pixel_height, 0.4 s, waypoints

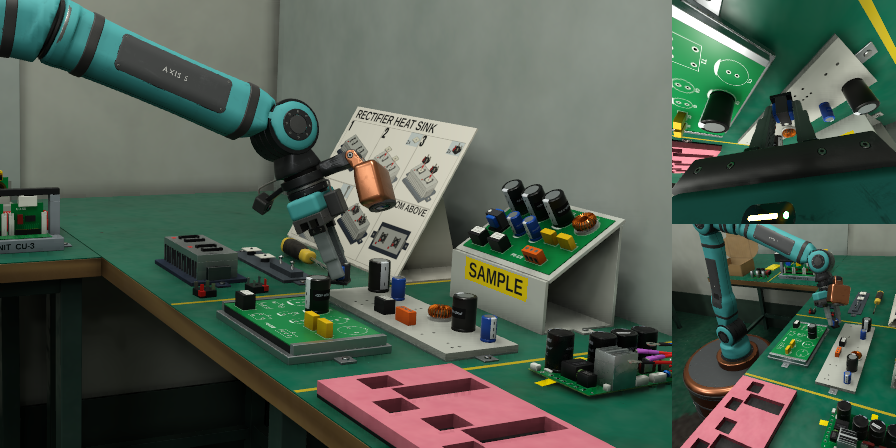R 20 373 1653, 41 91 -10, 24 0 97, 25. Camera 442, 1 18 98, 100 -4 0

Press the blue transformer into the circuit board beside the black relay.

R319269069500427500476
